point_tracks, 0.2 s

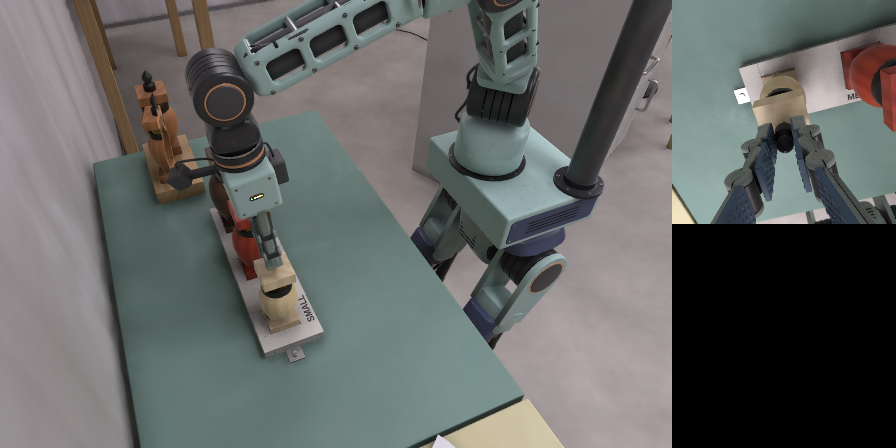R -99 40 784, 10 68 73, -40 -64 66, 17. Base. Camera 1673, 0 -71 -70
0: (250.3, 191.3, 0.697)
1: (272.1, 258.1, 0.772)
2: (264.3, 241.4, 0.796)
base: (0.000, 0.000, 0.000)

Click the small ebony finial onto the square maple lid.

0: (251.5, 198.1, 0.705)
1: (271.9, 261.5, 0.783)
2: (266.0, 248.7, 0.802)
